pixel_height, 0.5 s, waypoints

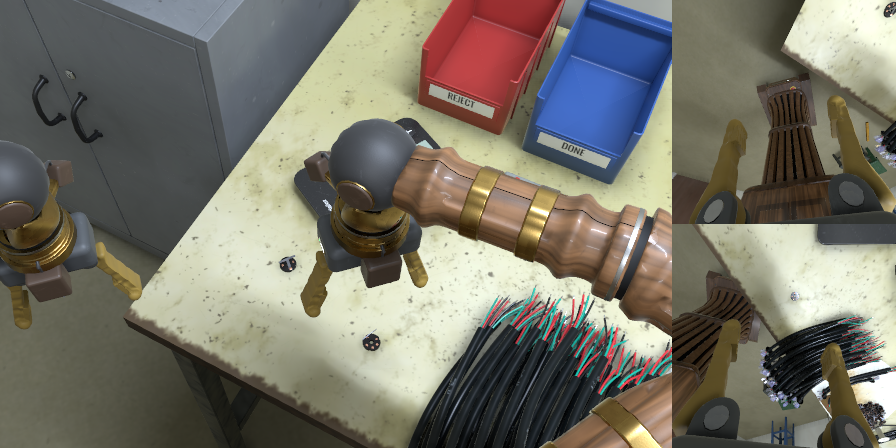R 30 676 348, 0 100 0, 96 0 29, 100. L -273 704 347, 0 100 0, 96 0 29, 100. Camera 897, 0 85 53, 100 0 0

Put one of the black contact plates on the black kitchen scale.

R366291192503492501447 L076298193
